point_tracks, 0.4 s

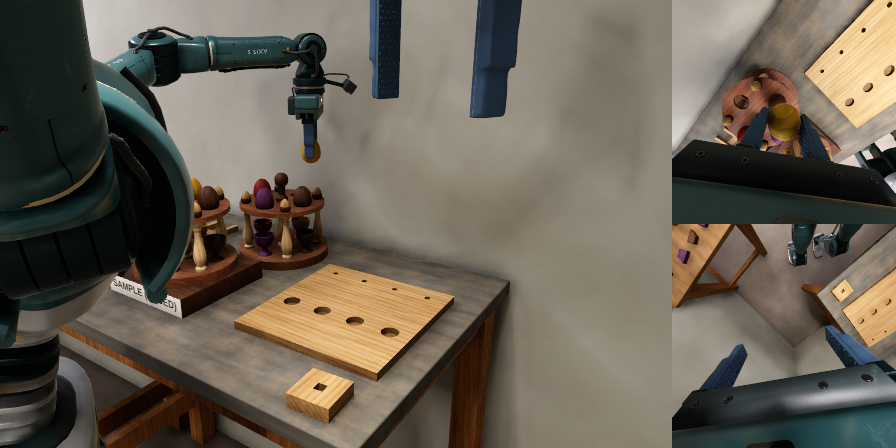R 66 -94 380, 1 94 33, -44 -29 85, 110. L -54 -159 1173, 1 94 33, -7 33 -94, 41. Base. Camera 492, -1 -94 -33
0: (438.7, -108.4, 0.341)
1: (492.9, 97.1, 0.325)
2: (381.6, 81.4, 0.435)
10: (308.6, 92.3, 1.134)
11: (308.2, 152.1, 1.144)
12: (311.5, 146.5, 1.202)
base: (0.000, 0.000, 0.000)

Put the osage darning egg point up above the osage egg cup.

0: (438.9, -108.3, 0.341)
1: (493.1, 97.1, 0.325)
2: (381.8, 81.5, 0.435)
10: (296.0, 103.9, 1.221)
11: (296.0, 158.9, 1.236)
12: (299.0, 154.2, 1.285)
